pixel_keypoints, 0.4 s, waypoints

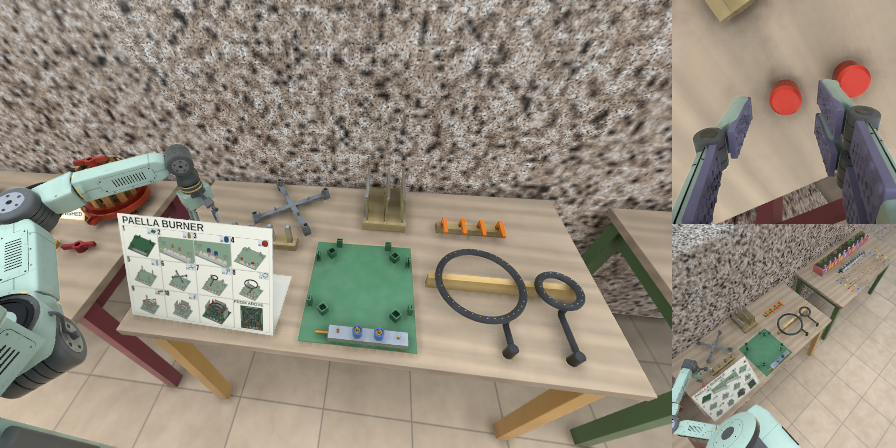R -427 -6 1008, 3 69 72, -63 57 -52, 48. Base. Camera 785, -3 -70 -72

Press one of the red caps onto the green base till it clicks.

R362463519382494517366511517 B500500500
